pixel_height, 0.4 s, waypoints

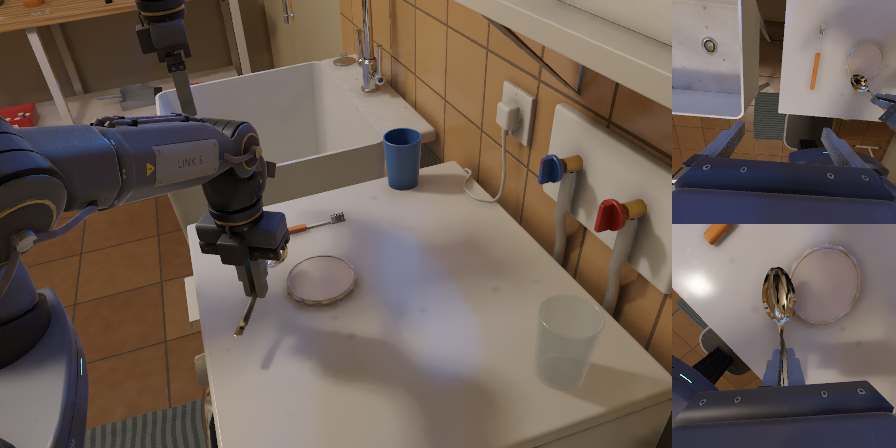R -163 526 581, 0 100 0, 97 0 -24, 7. L -272 335 836, 0 100 0, 29 0 -96, 110. Camera 587, -5 59 81, 100 9 0

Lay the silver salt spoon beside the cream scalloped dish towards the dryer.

R292304060500550500493 L184093253500500500500
